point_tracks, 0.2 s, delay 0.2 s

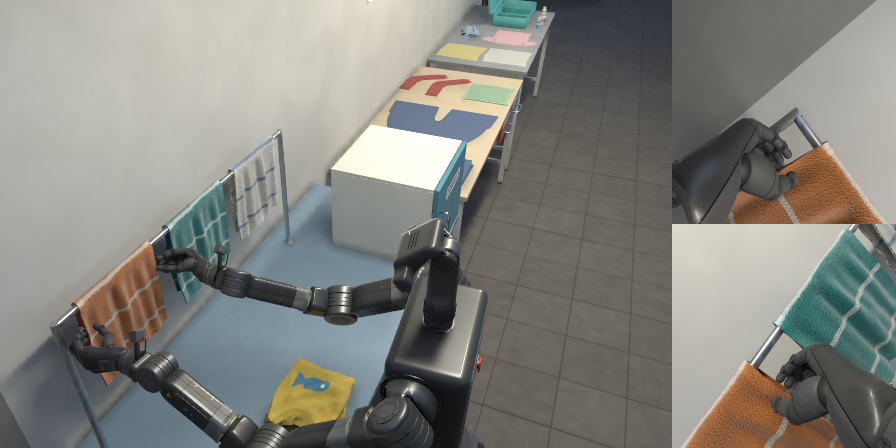R -476 108 1571, -98 13 -15, -19 -56 80, 18, tips 15 30 124, 21 63 126, 4 63 125, -12 64 122, -27 66 110. L -586 253 1370, -51 -49 71, 86 -30 41, 18, tips 15 -30 124, 21 -64 125, 4 -64 125, -12 -64 122, -28 -66 109. Base. Camera 1439, -2 -82 -58
0: (205.0, 256.9, 1.588)
1: (159.9, 267.2, 1.555)
2: (160.7, 258.5, 1.586)
3: (0.015, 0.030, 0.124)
4: (0.021, 0.063, 0.126)
5: (0.004, 0.063, 0.125)
6: (-0.012, 0.064, 0.122)
7: (-0.027, 0.066, 0.110)
10: (99.6, 362.8, 1.285)
11: (96.7, 326.4, 1.378)
12: (80.1, 332.5, 1.363)
13: (0.015, -0.030, 0.124)
14: (0.021, -0.064, 0.125)
15: (0.004, -0.064, 0.125)
16: (-0.012, -0.064, 0.122)
17: (-0.028, -0.066, 0.109)
base: (0.000, 0.000, 0.000)

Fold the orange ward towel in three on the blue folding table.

0: (201.1, 257.1, 1.588)
1: (155.9, 267.0, 1.556)
2: (156.8, 258.2, 1.587)
3: (0.015, 0.031, 0.125)
5: (0.004, 0.064, 0.125)
10: (97.8, 359.7, 1.293)
11: (95.1, 323.7, 1.385)
12: (78.5, 329.8, 1.370)
15: (0.004, -0.065, 0.125)
17: (-0.028, -0.067, 0.109)
